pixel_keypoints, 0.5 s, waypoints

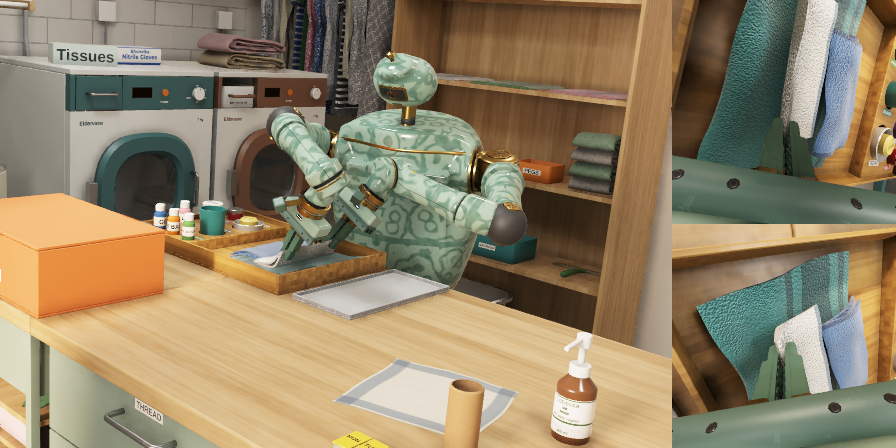R -107 63 1868, -43 75 50, -61 -65 45, 5. L -9 41 1988, -63 75 21, -62 -65 45, 5. Base. Camera 545, 8 -97 -22

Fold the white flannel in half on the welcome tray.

R476483497455548499450540497 L531472497495524498499532499 B500500500
